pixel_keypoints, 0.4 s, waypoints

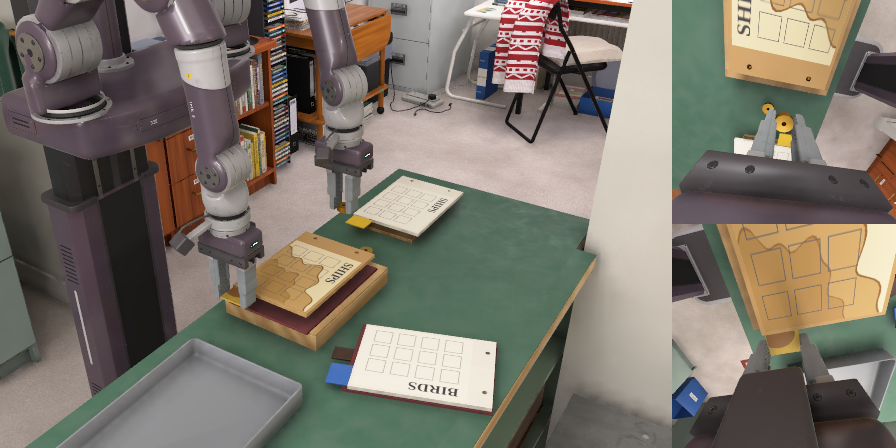R -163 111 1161, 1 87 49, 84 27 -48, 43. L 15 -38 1319, 1 87 49, -84 -26 48, 24. Base. Camera 747, -1 -87 -50

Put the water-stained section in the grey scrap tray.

R392493494385582492411597496 L507377500502465496511469504 B500500500
